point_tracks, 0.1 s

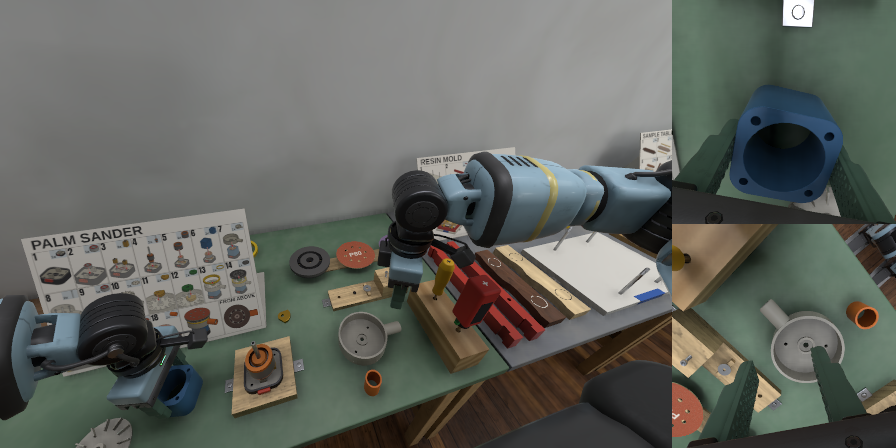R 121 133 470, 1 80 60, -24 59 -77, 44. L -313 314 456, -1 81 58, 8 58 -81, 68. Base. Head -16 36. Camera 567, 0 -80 -59
0: (406.2, 245.2, 0.397)
1: (396.7, 277.8, 0.494)
2: (395.4, 304.1, 0.445)
10: (142.8, 356.6, 0.385)
11: (160.3, 415.0, 0.420)
12: (182.0, 362.5, 0.491)
base: (0.000, 0.000, 0.000)
head: (-0.280, 0.637)

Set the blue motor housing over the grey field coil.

0: (406.1, 245.2, 0.397)
1: (396.6, 277.8, 0.494)
2: (395.3, 304.1, 0.445)
10: (140.8, 353.9, 0.381)
11: (160.6, 408.4, 0.422)
12: (179.2, 364.2, 0.481)
